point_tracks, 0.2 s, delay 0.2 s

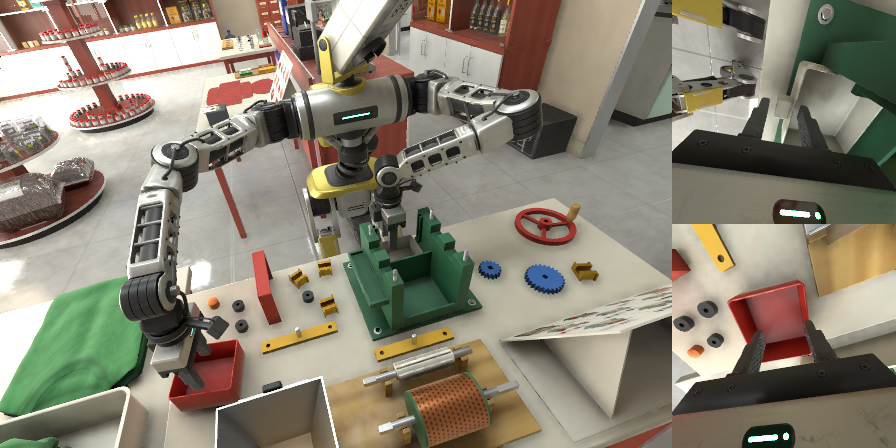R -256 269 621, 11 77 63, 11 62 -78, 55. L 143 37 891, 11 77 63, 25 59 -77, 40. Base. Camera 661, -11 -77 -63
0: (173.0, 329.2, 0.545)
1: (203.6, 347.2, 0.650)
2: (195.4, 385.0, 0.592)
10: (387.4, 200.9, 0.815)
11: (392.1, 243.9, 0.868)
12: (383.8, 230.0, 0.914)
base: (0.000, 0.000, 0.000)

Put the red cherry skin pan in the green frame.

0: (173.0, 329.2, 0.545)
1: (203.6, 347.1, 0.650)
2: (195.4, 384.9, 0.592)
10: (387.1, 171.2, 0.761)
11: (392.2, 218.9, 0.814)
12: (383.3, 205.5, 0.860)
